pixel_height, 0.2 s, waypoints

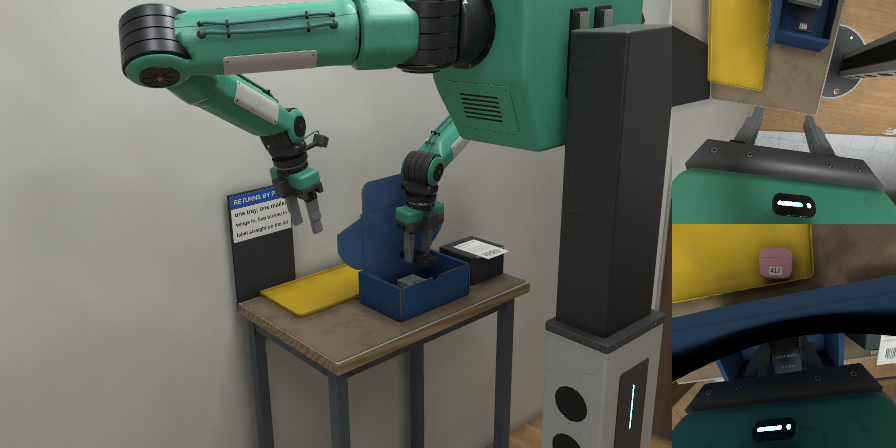R 162 593 1537, -6 100 7, 79 0 61, 41. L -79 451 1371, 17 98 14, 60 1 -80, 60. Base. Camera 699, -1 32 95, 100 4 0

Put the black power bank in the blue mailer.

R416265076500500500493 L306222249 B500500500
